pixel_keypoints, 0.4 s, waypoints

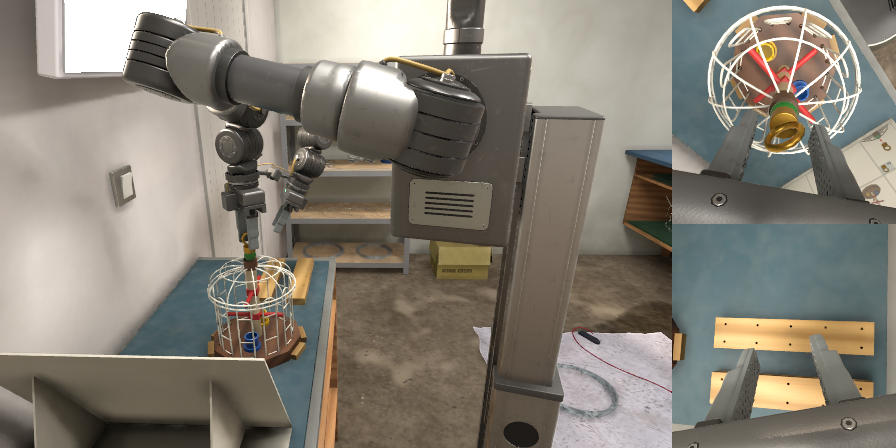R -174 4 1260, -46 86 21, -21 -33 92, 44. L -191 35 927, 1 94 34, 56 27 -78, 44. Base. Camera 1451, -1 -94 -34

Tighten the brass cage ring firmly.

R459448500 L407442500427521527397522474 B500500500
